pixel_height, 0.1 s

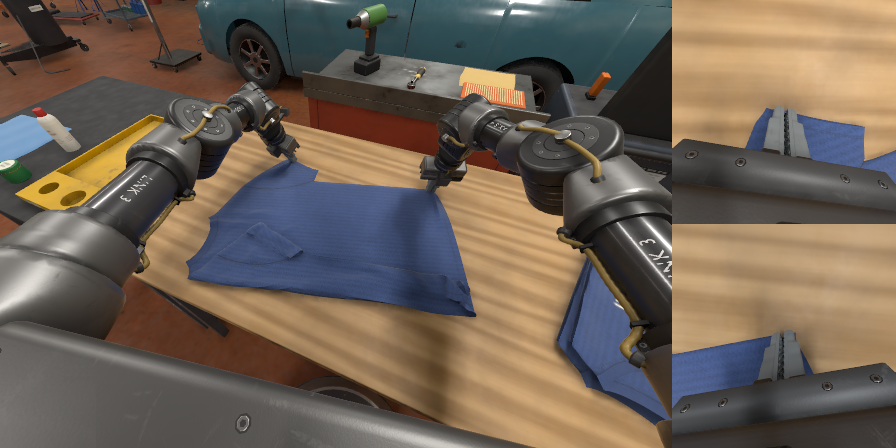R 294 544 576, 2 97 25, 100 0 -9, 4. L -151 543 722, 24 90 35, 82 1 -58, 3. Base. Head 12 52. Camera 560, 0 78 62, 100 0 0

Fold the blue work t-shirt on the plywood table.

R430187018500500500499 L291156023499499500497 E500500
